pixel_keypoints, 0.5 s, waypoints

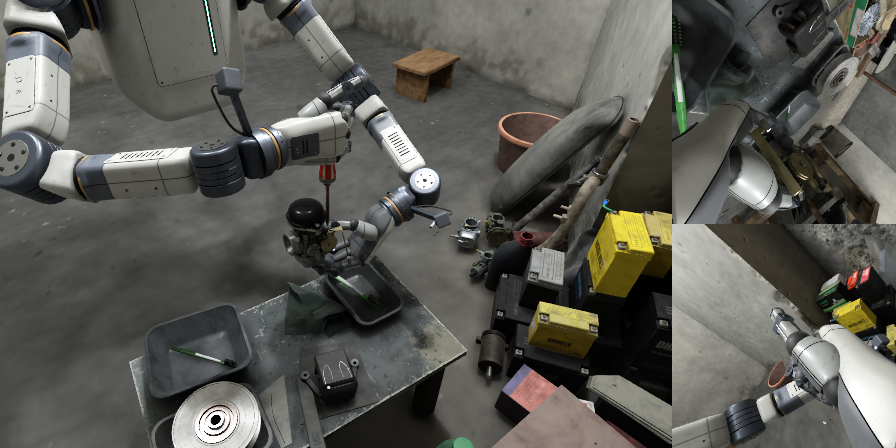R -3 -184 664, 21 -59 78, 98 12 -17, 0, tips 66 95 80, 22 43 71, 5 42 72, -11 38 70, -29 45 74. L -22 41 752, -91 3 -42, 15 -91 -40, 51, tips 11 -12 125, 23 -69 125, 5 -86 126, -17 -84 121, -26 -75 109. Camera 916, -2 -77 -64

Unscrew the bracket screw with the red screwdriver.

R462361518515320485525325474t498501500i500501496m500502496r500501497l500500499 L539516521489513500487557490t503471495i498513497m500515497r508508499l491501500
